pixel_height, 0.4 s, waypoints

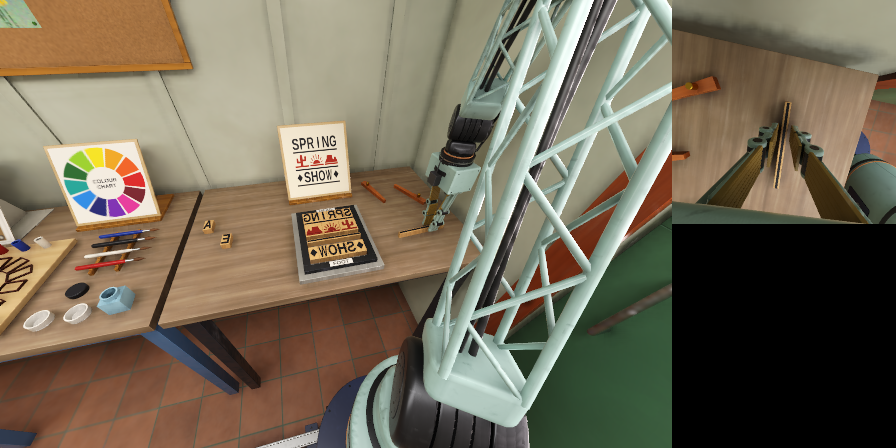R 338 543 592, 0 100 0, 28 0 -96, 24. Base. Head -29 43. Camera 584, 0 68 73, 100 0 0

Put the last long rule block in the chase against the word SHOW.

R429222036500500500476 B500500500 E501500
